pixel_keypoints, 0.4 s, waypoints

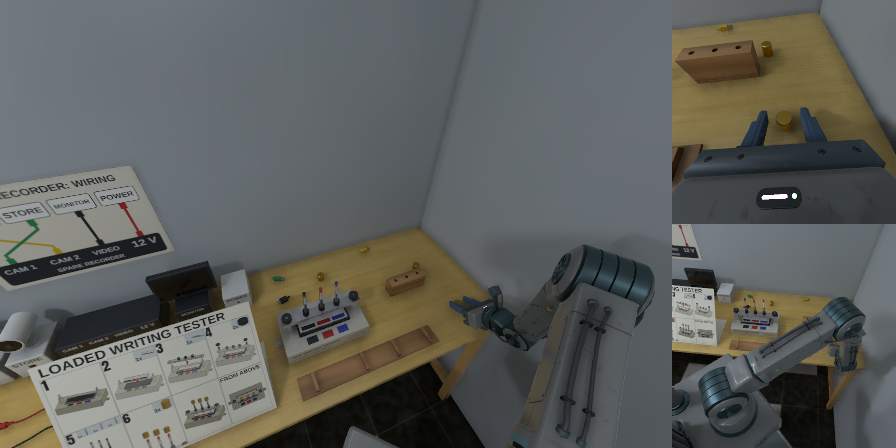R 416 264 921, -30 -7 95, 94 -22 28, 46. Base. Camera 1570, 0 -78 -63

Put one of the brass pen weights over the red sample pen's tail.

R649639512612622511628613511 B500500500
